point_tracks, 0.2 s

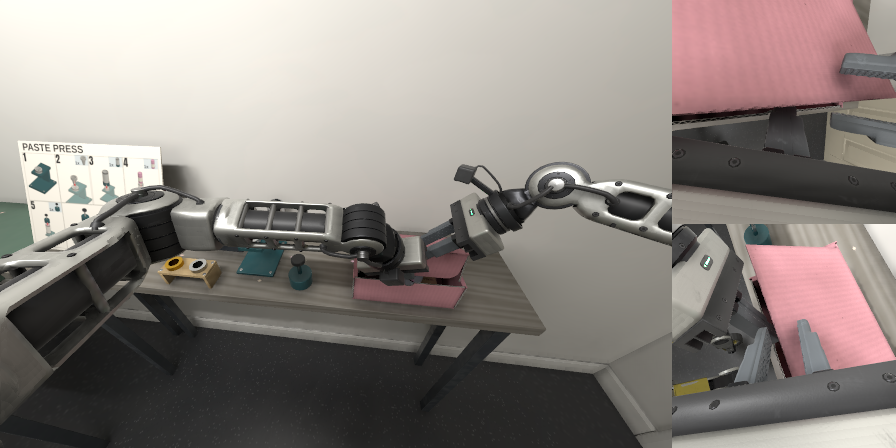R 174 46 441, -63 47 62, 28 -61 74, 30. L 148 101 460, 53 44 72, 84 -17 -51, 0. Base. Head 6 39. Camera 472, 0 -78 -63
0: (487.4, 216.8, 0.366)
1: (423.4, 255.4, 0.422)
2: (423.1, 238.0, 0.459)
10: (385.6, 251.7, 0.374)
11: (412.1, 271.9, 0.455)
12: (402.3, 272.5, 0.466)
base: (0.000, 0.000, 0.000)
head: (0.100, 0.681)

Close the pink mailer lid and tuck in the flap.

0: (486.0, 222.8, 0.368)
1: (422.5, 260.5, 0.424)
2: (422.2, 242.9, 0.461)
10: (383.7, 253.9, 0.375)
11: (410.3, 273.6, 0.457)
12: (400.6, 274.1, 0.467)
